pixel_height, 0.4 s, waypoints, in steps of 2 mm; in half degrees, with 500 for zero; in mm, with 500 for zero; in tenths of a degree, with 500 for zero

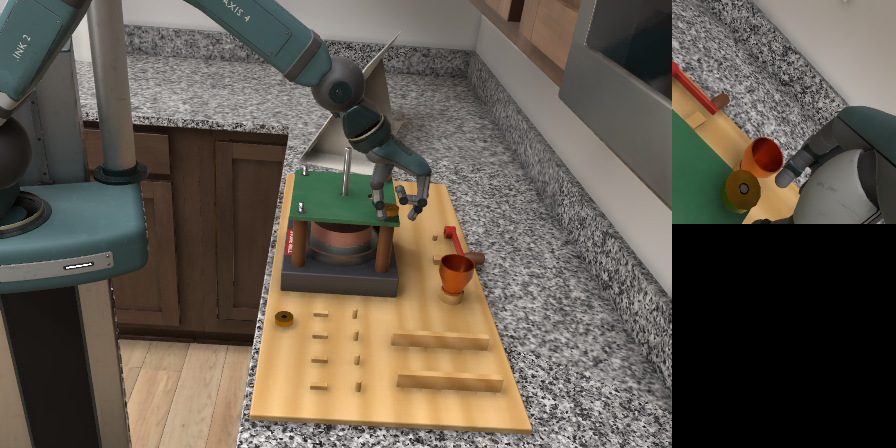R 134 464 885, 0 100 0, 100 0 9, 20, tips 15 23 125, 15 71 125, 7 44 74. Base. Camera 1556, 4 49 87, 100 -8 0

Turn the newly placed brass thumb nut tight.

R396198545500491499499t501501500i500501500m500500500 B500500500
